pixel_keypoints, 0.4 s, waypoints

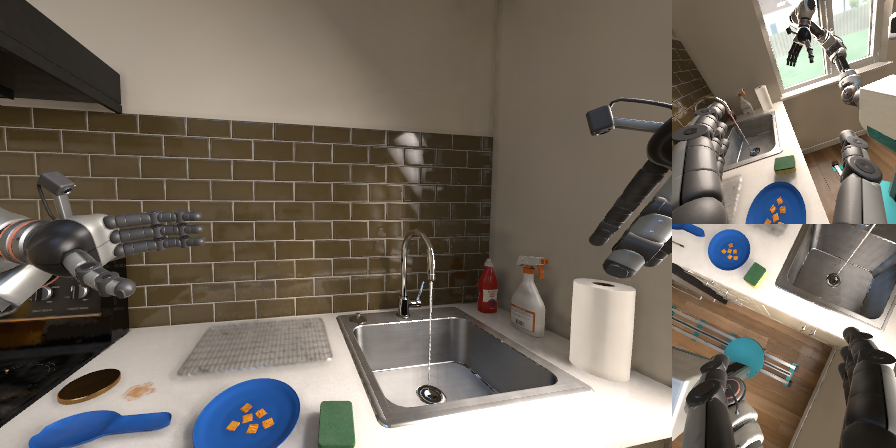R 301 28 248, -27 88 39, 77 -4 63, 126, tips 0 -75 145, 23 74 147, 0 74 147, -23 74 147. L -236 38 327, 99 9 6, 2 41 -91, 126, tips 0 76 145, 23 -74 147, 0 -74 147, -23 -74 147. Base. Camera 1335, 0 -100 -6

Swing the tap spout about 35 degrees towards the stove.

R877361504786552503787529503 L237529502286591503357506502 B485391626
